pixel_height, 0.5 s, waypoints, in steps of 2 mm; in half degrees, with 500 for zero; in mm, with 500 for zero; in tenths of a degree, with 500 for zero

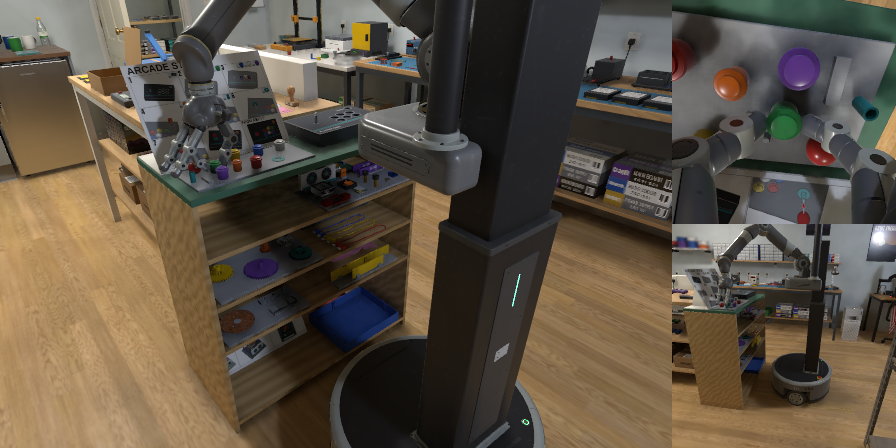R -333 415 1095, 1 100 0, -71 0 -71, 29, tips 0 -28 176, 30 123 158, 0 25 178, -30 123 158. Base. Camera 1335, -1 49 87, 100 2 0

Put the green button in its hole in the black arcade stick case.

R221144477500500500481t500510497i500487510m500486495r500487510 B500500500
